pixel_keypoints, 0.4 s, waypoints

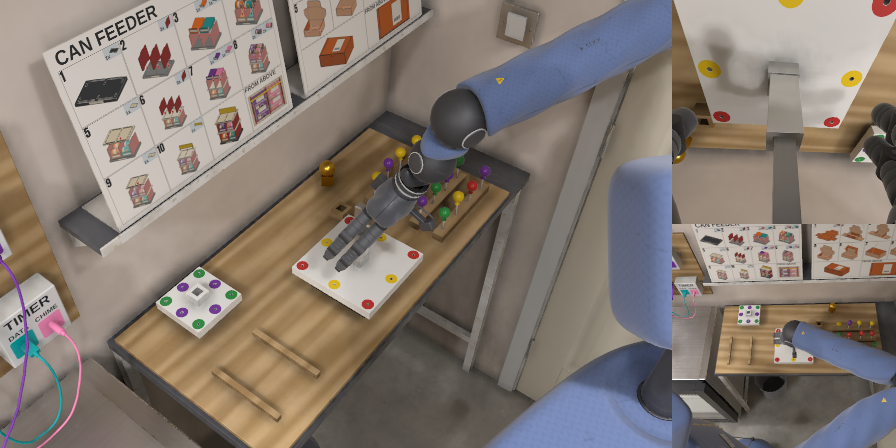R 51 17 1294, -40 46 80, -58 55 -60, 144, tips 0 -84 176, 15 82 178, -15 82 178. Base. Camera 1091, 1 -70 -71

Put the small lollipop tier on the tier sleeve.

R555457491549468493500541489t500500500i500500500m500500500 B500500500
